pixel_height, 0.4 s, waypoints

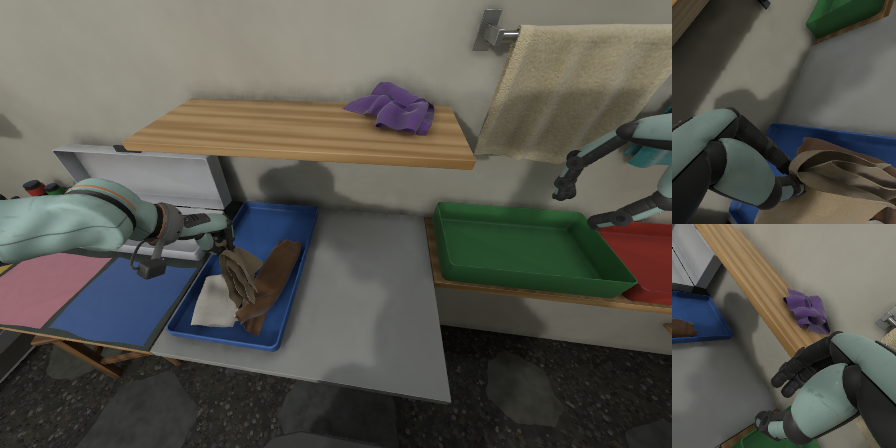R 241 164 182, -22 97 10, -33 -17 93, 24, tips 13 21 104, 18 58 105, 3 58 105. L -220 369 296, 5 100 6, -64 8 -76, 0, tips 11 -31 104, 14 -42 105, 6 -38 53. Base. Head 9 36. Camera 546, -2 71 70, 100 3 0

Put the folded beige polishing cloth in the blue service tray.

R583203382500500500499t500500500i500501500m500500500 L222232148505447498500t505470485i506528483m500500500 B500500500 E500500
